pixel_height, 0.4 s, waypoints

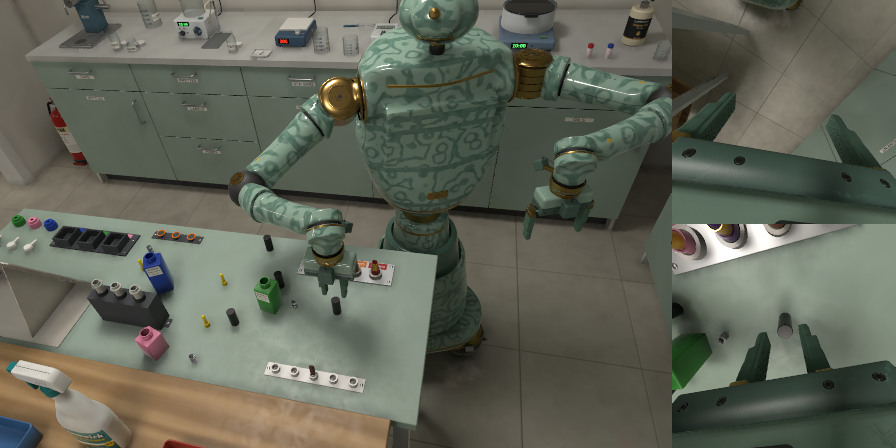R -87 873 687, 0 100 1, 97 0 -24, 35. L 428 819 785, 0 100 0, 99 0 12, 110. Base. Camera 952, -7 69 72, 100 9 0

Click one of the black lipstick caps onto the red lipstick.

R335300043499500500500 L551228132
